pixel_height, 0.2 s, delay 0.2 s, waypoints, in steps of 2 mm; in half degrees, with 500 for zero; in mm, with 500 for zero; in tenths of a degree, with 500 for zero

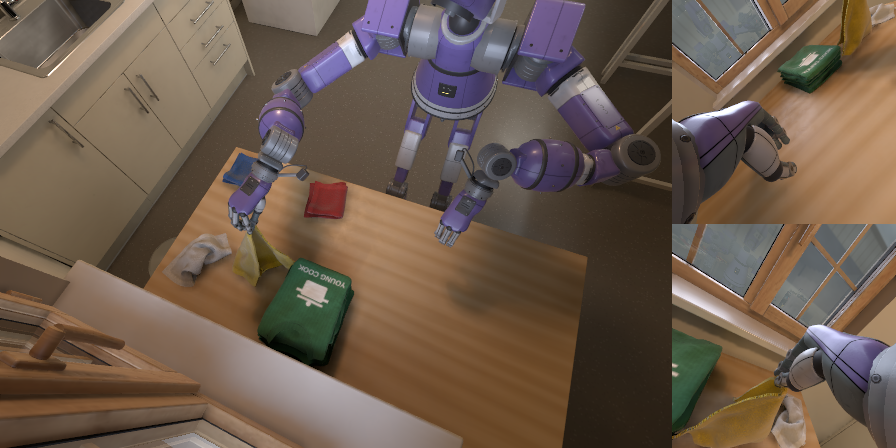R -281 764 371, -25 92 -31, -58 -40 -71, 0, tips 15 40 125, 22 51 126, 3 51 126, -13 47 122. L 223 852 386, -3 100 -4, 63 5 78, 30, tips 15 -24 124, 21 -69 126, 4 -69 125, -12 -70 121. Base. Camera 1816, -7 90 44, 100 8 0

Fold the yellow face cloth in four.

R246209553491487506500t506547471i496472485m502486492r500500500 L447230482496508504499t500500500i500500499m500500500r500501500 B500500500
